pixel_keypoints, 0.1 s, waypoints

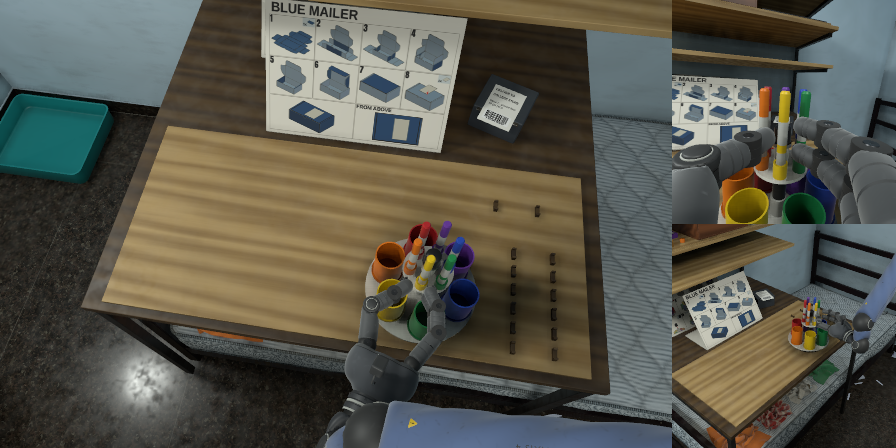R 128 116 823, 45 -81 39, 89 39 -21, 17, tips 0 -21 177, 15 19 178, -15 19 178. Base. Camera 1797, -1 -44 -90

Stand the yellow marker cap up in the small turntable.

R545715485566604486586618487t500500500i500499500m500499500 B500500500
